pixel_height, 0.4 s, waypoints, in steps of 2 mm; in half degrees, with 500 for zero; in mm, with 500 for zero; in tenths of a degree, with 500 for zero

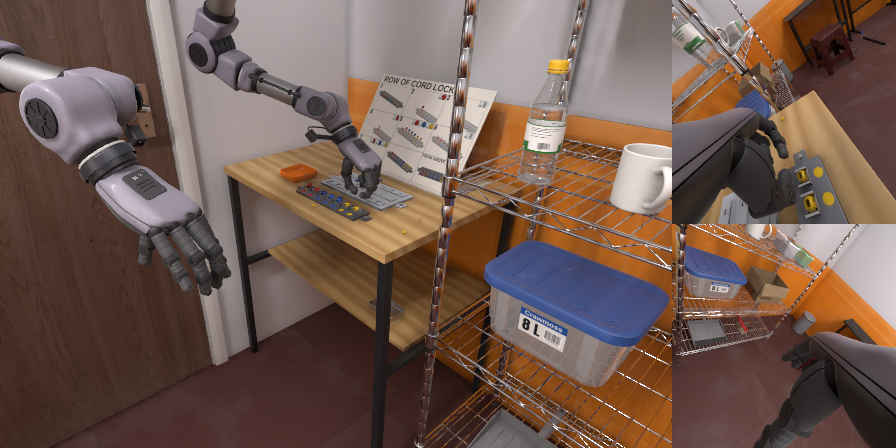R -205 303 479, 0 100 0, 94 0 -35, 96, tips 15 -12 123, 26 105 124, 5 106 125, -16 106 122, -40 102 103. L 53 422 976, 0 100 0, -75 0 66, 4, tips 15 -32 108, 22 -60 110, 5 -43 74, -11 -40 66, -27 -38 59. Base. Camera 1273, 0 45 89, 100 1 0

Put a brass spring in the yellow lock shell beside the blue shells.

R180265484t500500500i500500500r500500500 L413202424500498500500t500500500i500500500m500500500r500500500l500500500 B500500500
